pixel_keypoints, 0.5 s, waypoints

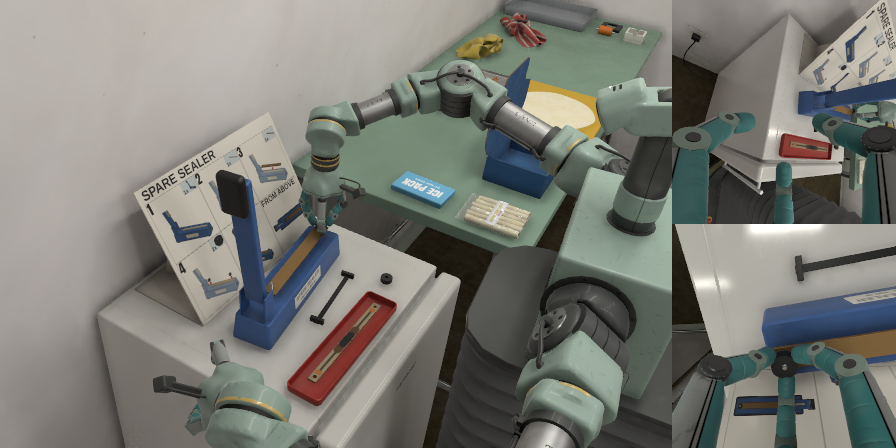R -32 -4 1465, -6 80 59, -90 22 -39, 21, tips 0 -18 146, 17 7 146, -15 12 146. L -159 231 928, -28 8 96, -22 -98 2, 63, tips 0 40 146, 34 -20 147, -34 -20 147. Base. Camera 968, 6 -80 -59

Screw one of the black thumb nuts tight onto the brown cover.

R487428499494492500475499498t500497500i503502500m497502500 L399765500382697500394788500t500500500i500500500m500500500 B500500500
